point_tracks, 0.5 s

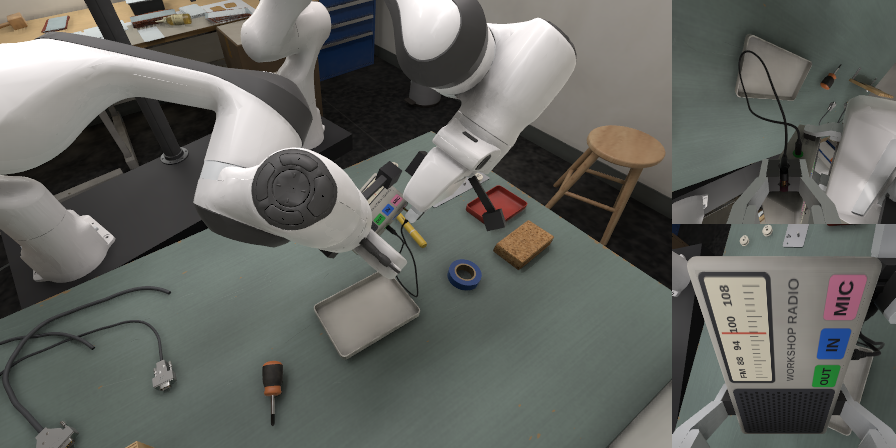R 30 9 553, 24 13 96, 72 65 -27, 70. L 128 -18 539, -50 73 46, -50 19 -85, 7. Camera 1399, -5 -66 -75
0: (336.3, 217.2, 0.437)
1: (333.8, 210.8, 0.565)
2: (374.0, 246.5, 0.541)
10: (466.3, 148.8, 0.483)
11: (412.7, 213.3, 0.527)
12: (417.7, 210.5, 0.550)

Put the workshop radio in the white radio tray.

0: (336.5, 217.5, 0.436)
1: (336.4, 212.8, 0.562)
2: (372.0, 244.9, 0.541)
10: (461.7, 146.6, 0.485)
11: (409.2, 210.5, 0.532)
12: (413.0, 208.5, 0.549)
